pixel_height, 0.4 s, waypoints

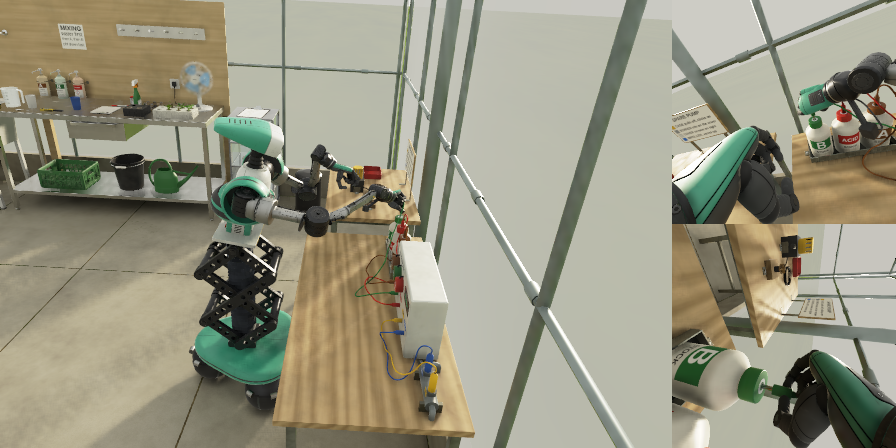R 357 903 1933, 77 64 -1, 3 -2 100, 1, tips 17 35 105, 18 58 107, 6 45 62, -10 44 55, -22 42 51. L 105 837 2008, 27 93 -26, -94 20 -27, 14, tips 18 -26 106, 17 -67 108, 7 -43 74, -10 -40 66, -22 -39 59. Base. Camera 1111, 2 45 89, 100 -5 0

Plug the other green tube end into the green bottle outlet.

R403215184499500502499t505530478i507472477m500500500r500500499l500500500 L349188273500500500500t500500500i500500500m500500500r500500500l500500500 B500500500
